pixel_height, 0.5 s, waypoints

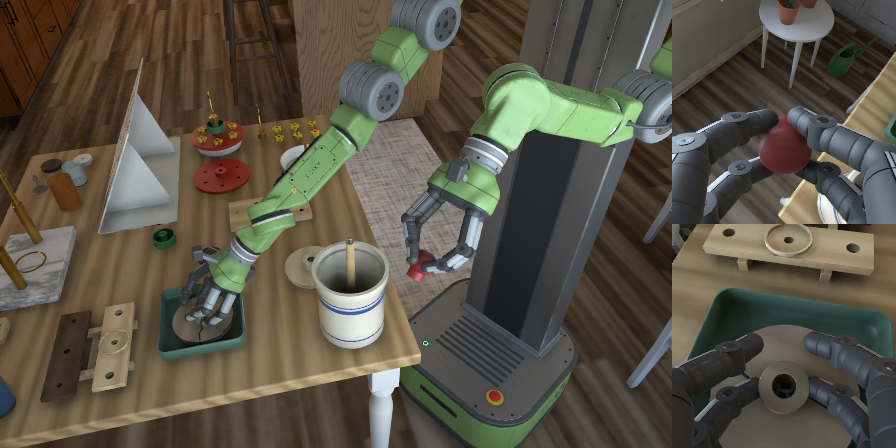R -313 788 657, -66 69 -30, -42 0 91, 27, tips 18 -21 146, 18 21 147, -18 22 147, -18 -23 147. L 100 508 499, -51 69 -52, -77 -9 64, 5, tips 21 9 144, 18 -12 144, -18 -11 144, -18 13 144. Base. Camera 831, -3 66 75, 100 4 0

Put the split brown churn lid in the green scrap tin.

R195309044500500500533t500482500i500518500m500499496r500501496 L423260323500500500495t498487494i500521489m500520490r500478489 B500500500
